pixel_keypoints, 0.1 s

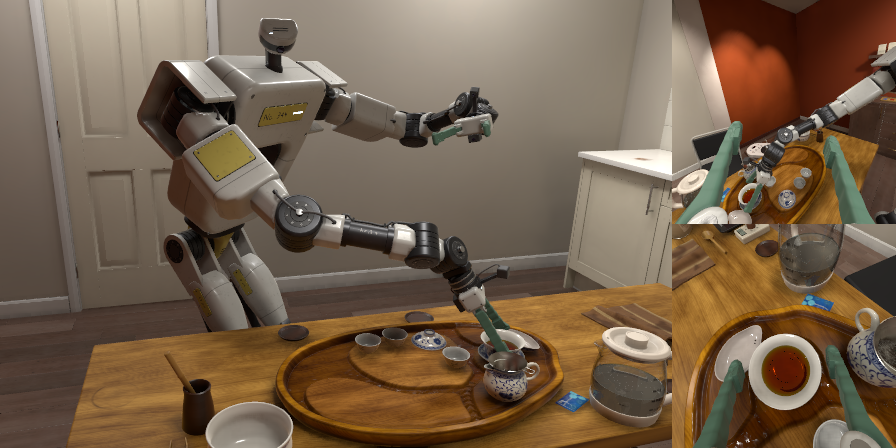R 394 275 1283, 57 82 11, -22 28 -93, 124. L 330 -237 1448, -45 32 -83, -86 9 50, 124. Camera 711, 2 -96 -30

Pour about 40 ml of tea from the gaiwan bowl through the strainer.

R638612500664652500668696500 L634354500
